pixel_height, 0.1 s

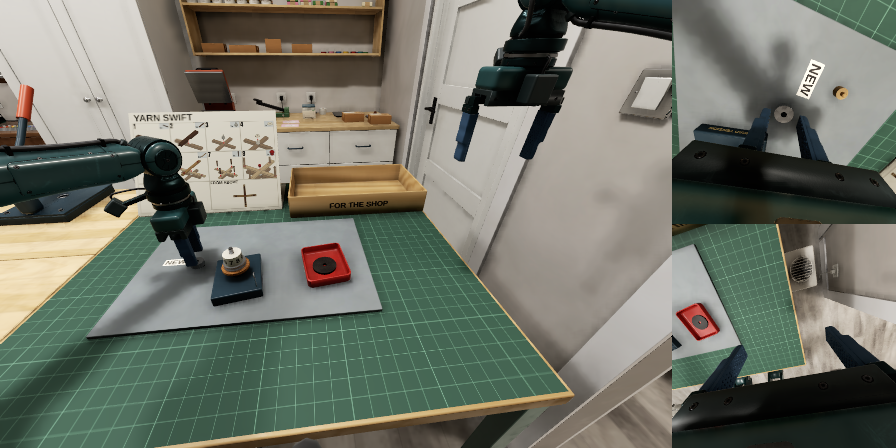R 268 123 412, 0 100 1, 100 0 10, 110. L -304 337 406, 0 100 0, -23 0 97, 38. Base. Camera 382, 0 54 84, 100 0 0

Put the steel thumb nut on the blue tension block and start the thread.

R494151259 L195257030500500500500 B500500500
